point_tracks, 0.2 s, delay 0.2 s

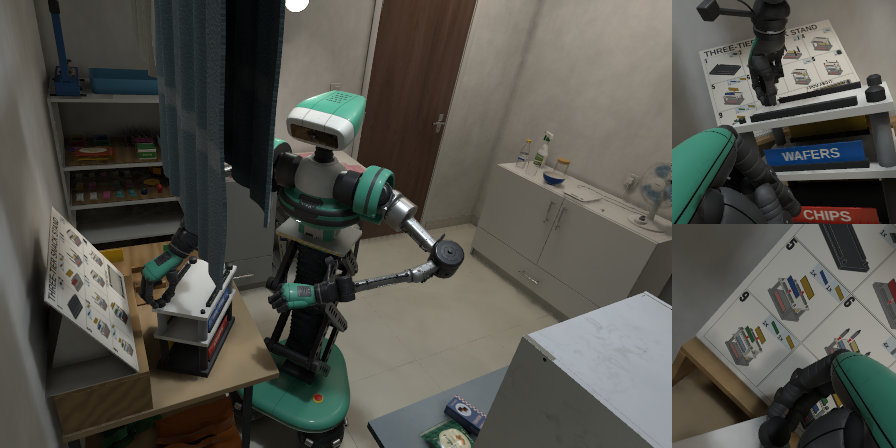R -464 202 1139, -14 89 44, -76 19 -62, 18, tips 15 30 125, 24 63 125, 6 62 126, -10 42 58, -22 41 52. L -186 233 1273, -71 49 50, 69 35 63, 0, tips 21 -44 80, 18 -47 124, 6 -44 74, -10 -40 66, -22 -38 60. Base. Camera 1014, 13 -87 -47
0: (158.2, 260.9, 1.086)
1: (167.0, 297.2, 1.150)
2: (152.6, 301.4, 1.127)
3: (0.015, 0.030, 0.125)
4: (0.024, 0.063, 0.125)
5: (0.006, 0.062, 0.126)
6: (-0.010, 0.042, 0.058)
7: (-0.022, 0.041, 0.052)
10: (299.5, 284.8, 1.213)
11: (275.0, 302.4, 1.280)
12: (269.7, 300.8, 1.267)
13: (0.021, -0.044, 0.080)
14: (0.018, -0.047, 0.124)
15: (0.006, -0.044, 0.074)
16: (-0.010, -0.040, 0.066)
17: (-0.022, -0.038, 0.060)
base: (0.000, 0.000, 0.000)

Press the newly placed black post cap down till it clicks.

0: (158.2, 261.3, 1.086)
1: (169.2, 296.9, 1.155)
2: (150.3, 302.5, 1.124)
3: (0.014, 0.023, 0.124)
4: (0.024, 0.070, 0.126)
5: (0.006, 0.070, 0.125)
6: (-0.010, 0.041, 0.058)
7: (-0.022, 0.040, 0.053)
10: (299.5, 284.7, 1.213)
11: (275.0, 302.4, 1.280)
12: (269.7, 300.8, 1.267)
13: (0.021, -0.045, 0.081)
14: (0.018, -0.048, 0.125)
15: (0.006, -0.044, 0.075)
16: (-0.010, -0.040, 0.067)
